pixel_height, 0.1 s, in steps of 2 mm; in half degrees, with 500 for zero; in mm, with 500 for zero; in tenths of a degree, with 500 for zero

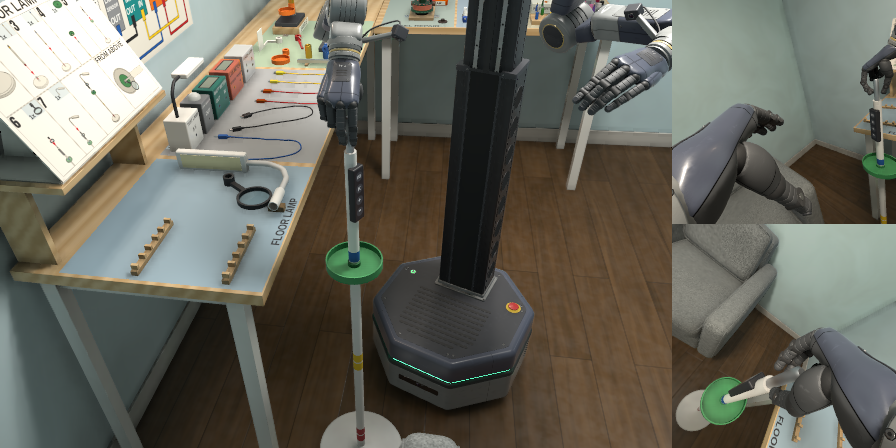R 3 512 968, 0 100 1, -17 1 -99, 21, tips 15 29 125, 24 65 126, 6 64 125, -10 42 60, -22 40 55. L 432 455 936, -63 77 -7, 54 50 68, 96, tips 15 12 123, 21 -106 124, 4 -106 125, -13 -107 122, -28 -104 102. Base. Camera 1604, -3 60 80, 100 5 0

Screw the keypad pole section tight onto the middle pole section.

R349134546500449500499t500501500i500499500m500500500r500498505l501499503 L587104575500500500500 B500500500
